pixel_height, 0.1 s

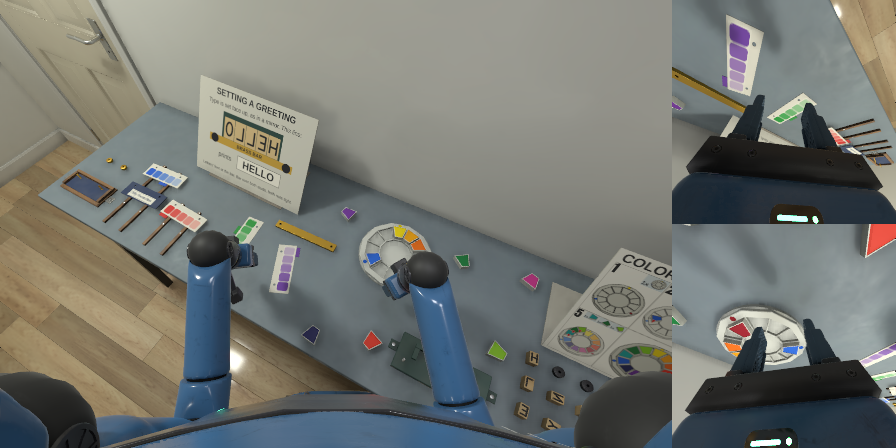R 155 766 317, -5 96 28, -88 9 -47, 53. L -236 739 368, -2 93 36, -99 2 -11, 53. Base. Head 0 57. Camera 848, 0 84 55, 100 0 0

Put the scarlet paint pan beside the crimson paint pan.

R387306078497490504500 L241260109 B500500500 E500500
